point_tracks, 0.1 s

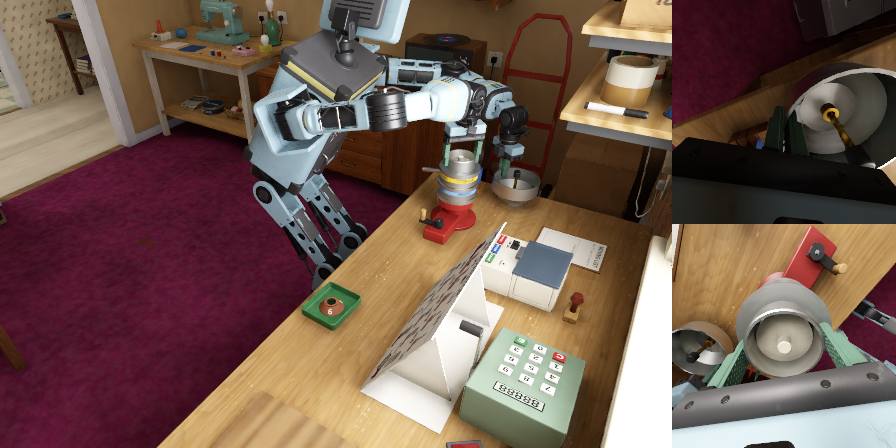R 387 -200 1478, 2 82 58, -98 12 -13, 87. L 597 -186 1704, 3 81 58, 35 54 -77, 4. Base. Camera 1687, -3 -81 -58
0: (464.9, 122.4, 1.408)
1: (476.1, 156.9, 1.485)
2: (443.2, 160.5, 1.471)
10: (507.8, 140.4, 1.634)
11: (504.0, 172.6, 1.695)
12: (499.8, 169.6, 1.713)
base: (0.000, 0.000, 0.000)

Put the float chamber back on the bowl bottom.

0: (464.7, 123.9, 1.411)
1: (473.6, 158.4, 1.487)
2: (445.5, 161.6, 1.475)
10: (507.8, 140.5, 1.634)
11: (503.6, 172.4, 1.696)
12: (500.1, 169.8, 1.711)
